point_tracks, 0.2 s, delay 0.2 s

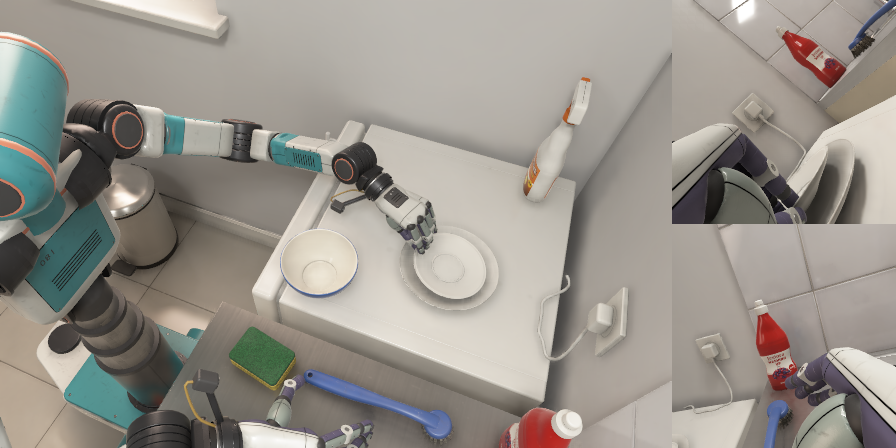R -7 244 651, 52 -22 82, 82 40 -41, 93, tips 15 -10 122, 21 103 119, 4 105 123, -13 105 119, -28 101 98. L 173 48 984, 50 75 44, -48 -18 86, 0, tips 18 -39 121, 21 -50 120, 4 -47 122, -11 -45 119, -28 -50 106. Camera 1715, 1 -58 -81
0: (273.6, 460.5, 0.552)
1: (296.7, 382.4, 0.675)
2: (365.2, 429.4, 0.628)
3: (0.015, -0.010, 0.122)
4: (0.021, 0.103, 0.119)
5: (0.004, 0.105, 0.123)
6: (-0.013, 0.105, 0.119)
7: (-0.028, 0.101, 0.098)
10: (394.2, 201.1, 0.931)
11: (417.5, 245.4, 0.992)
12: (423.7, 247.6, 0.975)
13: (0.018, -0.039, 0.121)
14: (0.021, -0.050, 0.120)
15: (0.004, -0.047, 0.122)
16: (-0.011, -0.045, 0.119)
17: (-0.028, -0.050, 0.106)

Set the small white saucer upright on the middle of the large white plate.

0: (273.8, 460.4, 0.552)
1: (296.9, 382.3, 0.675)
2: (365.4, 429.3, 0.628)
10: (394.9, 202.0, 0.931)
11: (417.2, 246.0, 0.994)
12: (423.5, 248.4, 0.977)
13: (0.014, -0.076, 0.096)
14: (0.019, -0.024, 0.105)
15: (0.005, -0.033, 0.113)
16: (-0.011, -0.041, 0.117)
